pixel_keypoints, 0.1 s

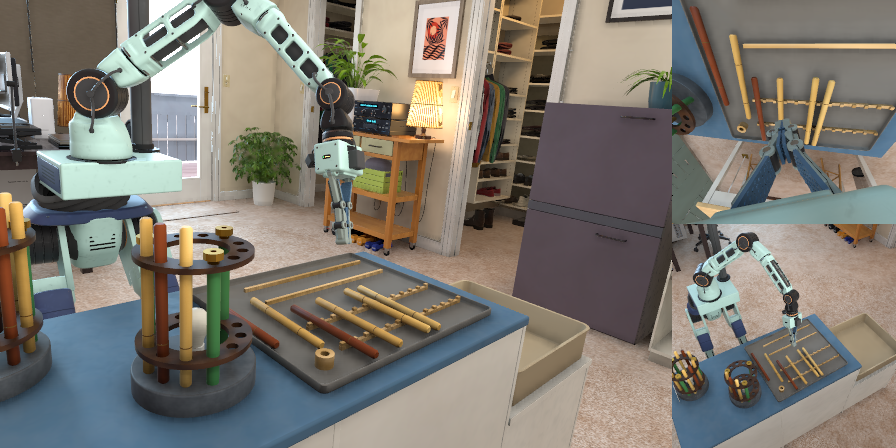R 15 23 967, 6 100 -7, 51 3 86, 0. Base. Camera 1131, 7 -96 -25

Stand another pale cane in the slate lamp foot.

R503427502504514502509514502 B500500500
